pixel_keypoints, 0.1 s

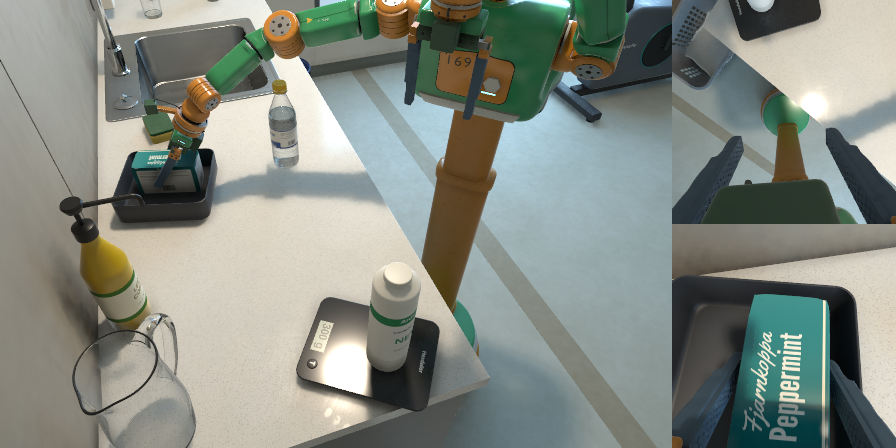R -396 -122 1110, -56 61 56, -6 -70 71, 75. L 154 -181 725, 0 69 72, -90 -32 31, 80. Camera 762, 0 -69 -72

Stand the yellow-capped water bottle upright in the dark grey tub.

R349362499323438499331399499 L617200500571306499635330500
